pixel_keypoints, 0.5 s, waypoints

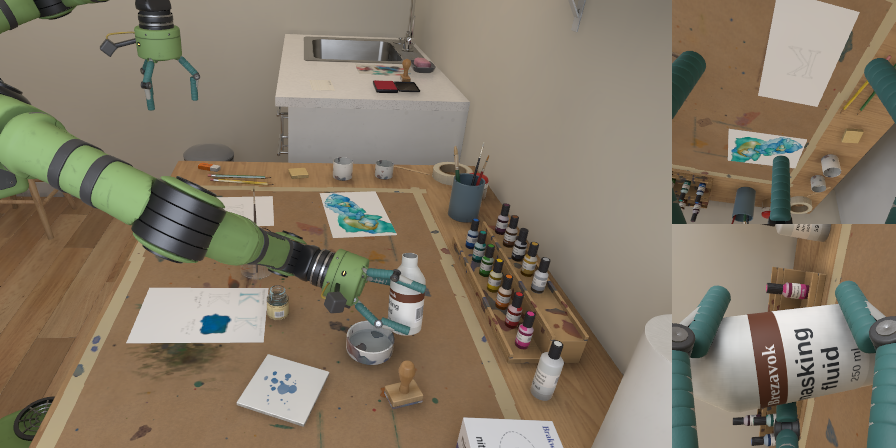R 126 128 834, 92 34 -17, -37 91 -19, 74. L -349 -250 1061, -4 87 50, -75 -36 56, 102. Camera 622, 4 -86 -50

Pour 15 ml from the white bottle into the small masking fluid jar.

R456573476529552527525628500 L323226500314307500347327500
